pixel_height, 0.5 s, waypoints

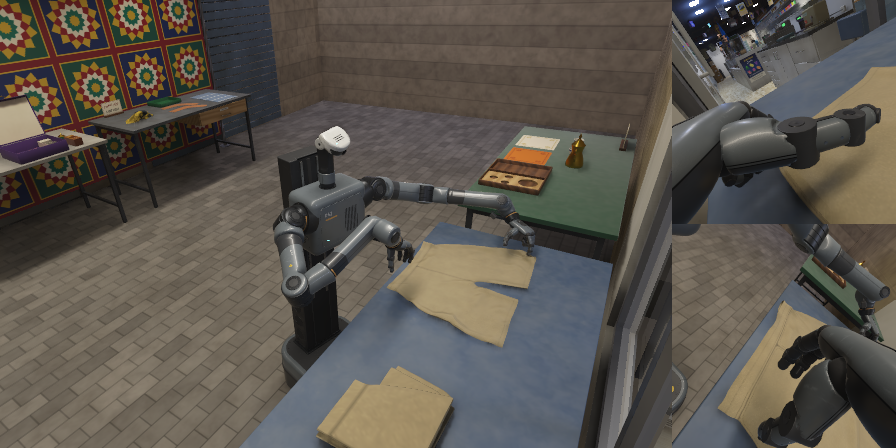R 184 939 1340, 1 100 0, 58 -1 82, 63, tips 17 7 124, 27 86 125, 6 86 124, -16 86 121. L 754 1055 1559, -2 93 -36, -64 27 72, 25, tips 108 -20 79, 26 -79 125, 6 -44 75, -13 -40 67. Base. Camera 1071, -2 49 87, 100 5 0

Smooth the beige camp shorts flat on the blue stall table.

R396262133500500499499t500500500i500500500m500501500r500500499 L522252005500500500499t500500500i500500500m500501500r500500500 B499500500
